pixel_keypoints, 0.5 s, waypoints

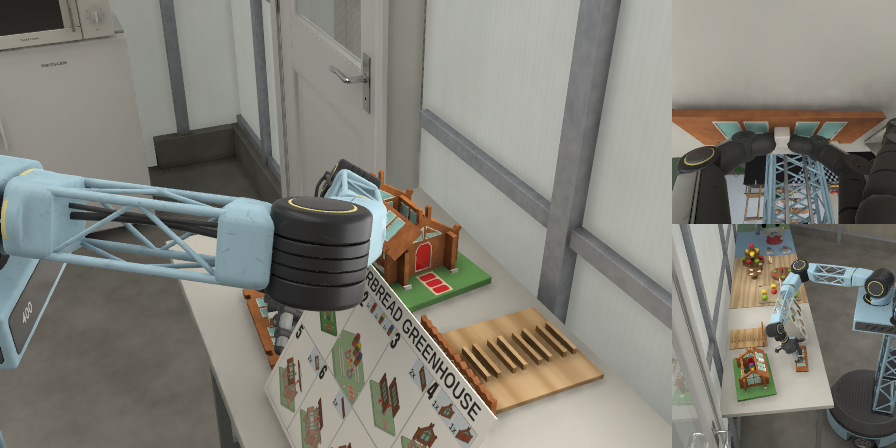R -111 171 1382, -49 83 25, 32 44 -84, 13, tips 0 -22 157, 30 126 155, 0 14 159, -30 124 158. Camera 879, -2 -86 -52

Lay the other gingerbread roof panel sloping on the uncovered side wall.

R486480460458552478455561485t500505497i500500499m500490495r500503497
